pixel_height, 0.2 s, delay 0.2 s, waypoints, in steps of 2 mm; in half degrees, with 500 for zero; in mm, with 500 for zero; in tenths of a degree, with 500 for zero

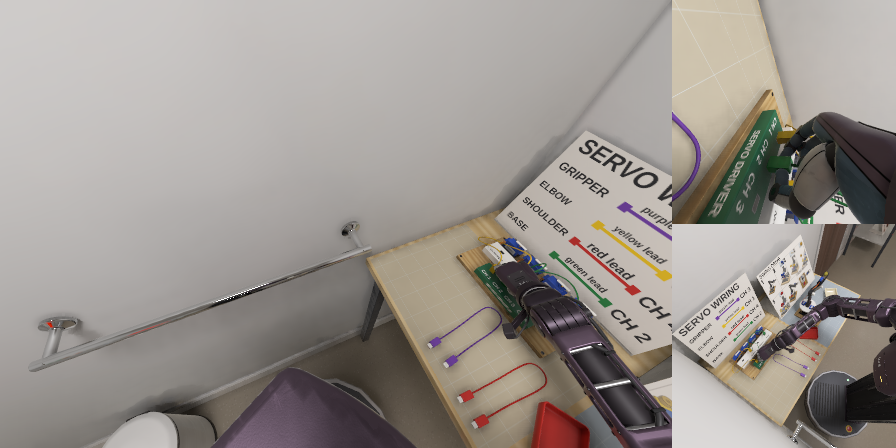R 426 568 276, 51 81 29, -33 -12 94, 3, tips 13 27 90, 16 49 93, 5 38 53, -9 36 48, -19 35 43. Base. Camera 1431, 0 78 63, 100 0 0

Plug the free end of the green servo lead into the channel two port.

R506282428497500500497t503515492i502484490m500500499r500500499l500500499 B500500500
